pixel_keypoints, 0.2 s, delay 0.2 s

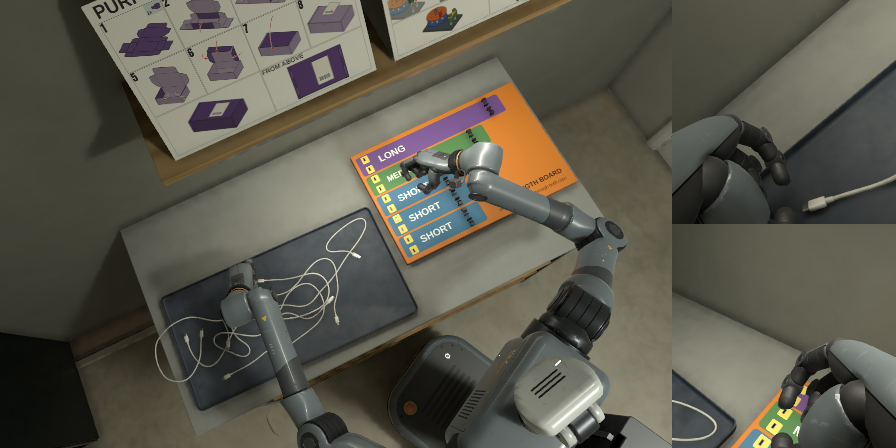R 205 -107 1401, -33 57 75, -66 -71 25, 10, tips 17 28 108, 26 64 109, 6 44 75, -13 40 67. L -232 160 1493, 10 27 96, 31 90 -29, 9, tips 17 -29 107, 26 -64 109, 6 -44 75, -13 -40 67. Base. Camera 1508, -5 -29 -96

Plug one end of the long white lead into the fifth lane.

R597393500581445499571430501t500500500i500500500m500500500r500500499 L415569519423592517419573518t500500500i500500500m500500500r500500501 B500500500
